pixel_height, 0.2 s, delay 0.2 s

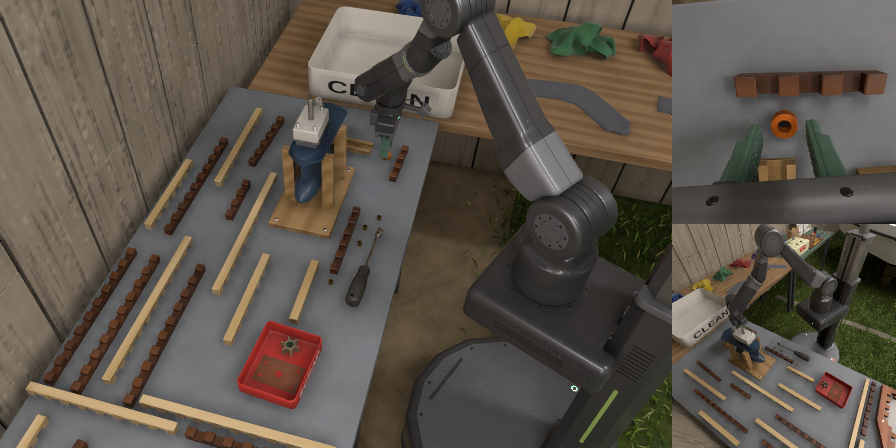R 135 1083 1243, 0 100 0, -27 0 -96, 39. Base. Camera 1115, 0 74 67, 100 0 0

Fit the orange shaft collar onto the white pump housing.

R385151017
